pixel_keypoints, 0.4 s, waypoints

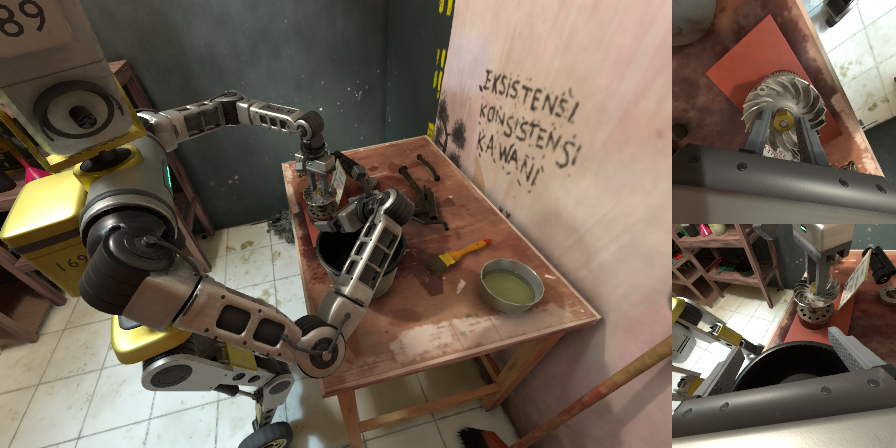R 2 -27 766, -53 2 85, 71 -53 46, 110. L -51 -109 941, 9 72 69, -82 -34 46, 34. Base. Camera 1474, -9 -72 -69

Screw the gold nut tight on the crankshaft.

R529479500481503500517464500 L477396499474450483491443517 B500500500
